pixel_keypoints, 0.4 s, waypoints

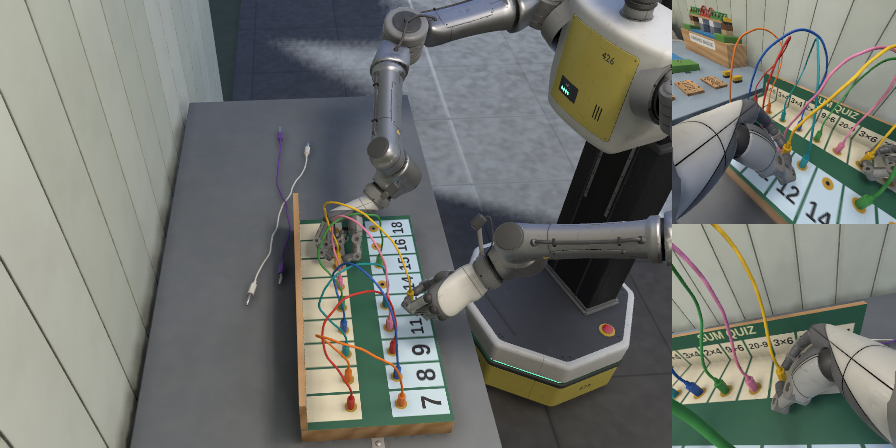R 2 77 1322, -13 99 -1, -98 -13 14, 10, tips 17 32 122, 19 67 124, 7 48 69, -11 46 62. L 144 142 1203, -57 21 79, 59 -57 57, 2, tips 18 -38 122, 19 -63 124, 7 -48 70, -11 -45 62. Base. Camera 1056, 0 -71 -71

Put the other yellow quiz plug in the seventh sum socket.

R507468496506553497495550496t500502500i499500500m500499510r500498509 L617596500575603499571612501t500496498i501504498m500500500r500500500 B500500500
